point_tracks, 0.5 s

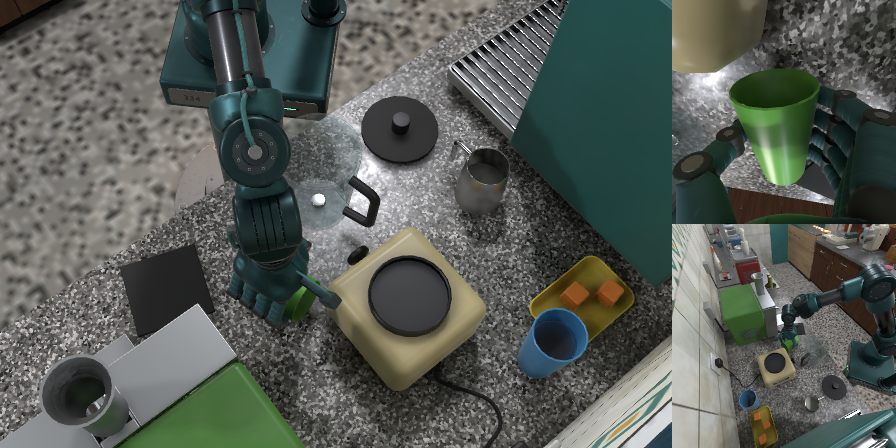R -85 92 1144, -2 39 92, -59 74 -32, 55, tips 0 -42 144, 35 33 147, 12 32 147, -12 31 147, -35 31 147. Camera 1134, 2 -42 -91
0: (272.6, 256.8, 1.033)
1: (292.6, 265.7, 1.156)
2: (261.5, 305.0, 1.132)
3: (0.000, -0.042, 0.144)
4: (0.035, 0.033, 0.147)
5: (0.012, 0.032, 0.147)
6: (-0.012, 0.031, 0.147)
7: (-0.035, 0.031, 0.147)

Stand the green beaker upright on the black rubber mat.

0: (253.3, 212.1, 0.995)
1: (279.7, 253.8, 1.102)
2: (245.7, 277.4, 1.078)
3: (0.000, -0.031, 0.143)
4: (0.035, 0.027, 0.146)
5: (0.012, 0.025, 0.146)
6: (-0.012, 0.026, 0.145)
7: (-0.035, 0.027, 0.146)
